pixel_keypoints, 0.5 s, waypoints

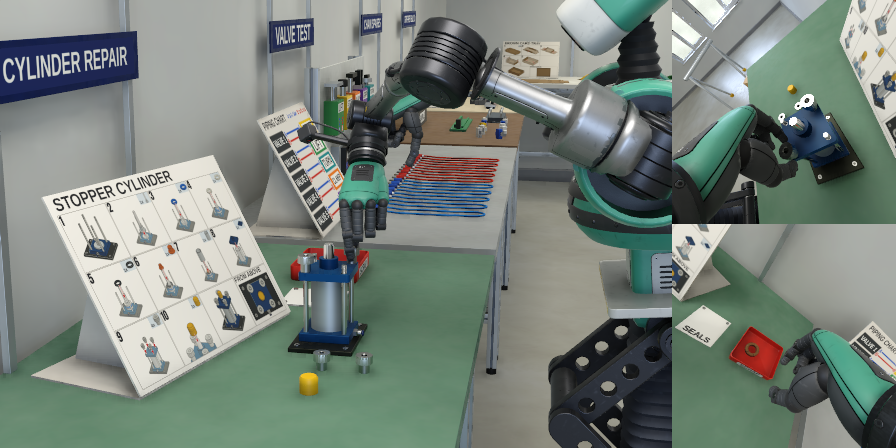R 115 -122 1889, 0 98 22, -98 -5 21, 22, tips 15 22 124, 15 73 126, 7 44 74, -10 40 66, -21 39 59. L 25 39 1566, -1 97 22, 12 -22 97, 17, tips 15 -25 124, 15 -69 125, 6 -44 74, -10 -40 66, -21 -39 59. Base. Camera 525, 0 -98 -22

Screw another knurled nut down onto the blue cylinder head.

R560308500t500500500i500499500m500500500r500500499l500501499 L516423500517531498514539502t500496500i500505500m500500500r500500499l500500500 B500500500
